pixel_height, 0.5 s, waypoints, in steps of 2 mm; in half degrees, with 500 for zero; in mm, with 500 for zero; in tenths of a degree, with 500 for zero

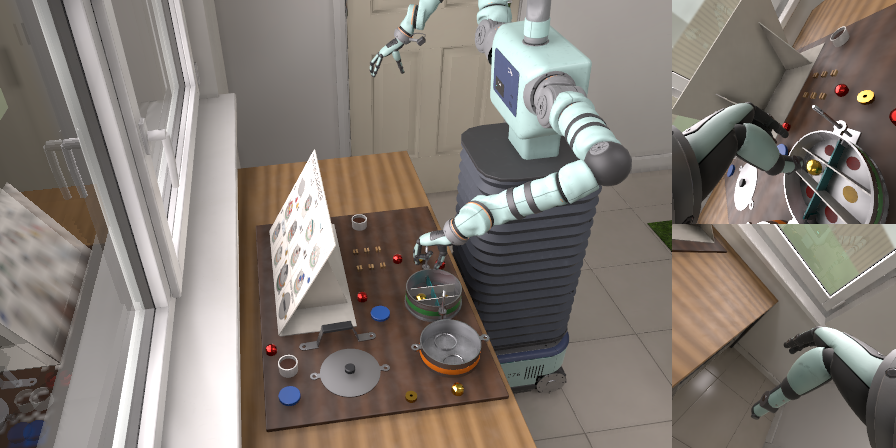R 138 895 2015, 0 100 0, -99 0 -14, 81, tips 13 -10 103, 18 89 104, 3 90 105. L 182 1031 1181, -10 99 -4, 96 9 -27, 21, tips 12 -16 105, 13 -63 105, 5 -37 62. Base. Camera 1954, -3 61 80, 100 4 0

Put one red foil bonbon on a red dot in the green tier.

R387071529500500500500 L438237466509480501500t500500500i500500500m500500500 B500500500
